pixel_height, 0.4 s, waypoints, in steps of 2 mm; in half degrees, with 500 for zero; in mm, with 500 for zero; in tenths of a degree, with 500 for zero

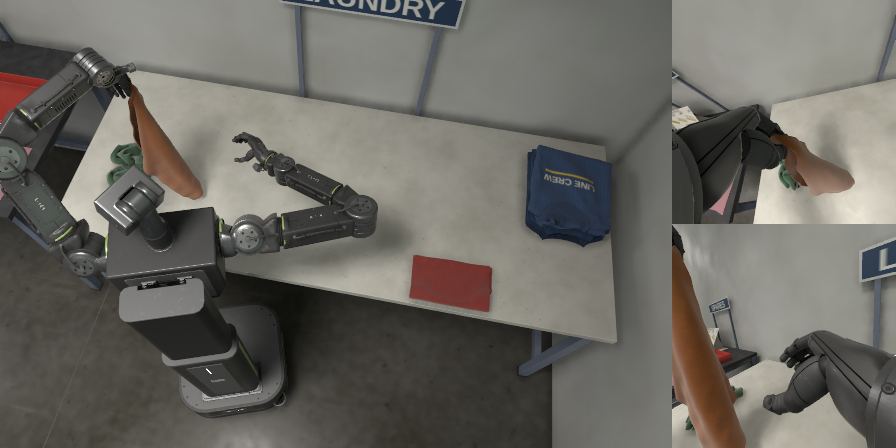R -289 1365 954, -85 52 13, -8 -36 93, 49, tips 12 8 104, 18 70 105, 3 70 105, -10 71 102, -23 73 92. L -551 1132 979, 22 97 -9, 33 -16 -93, 0, tips 10 -48 99, 18 -45 105, 3 -44 104, -11 -41 102, -24 -42 92. Base. Camera 2467, 2 89 45, 100 -2 0

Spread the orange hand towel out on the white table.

R234148550491501511501t500500500i500500500m500500500r500500500l501500500 L130092668503537505500t505488492i498515493m501505498r500500500 B500500500
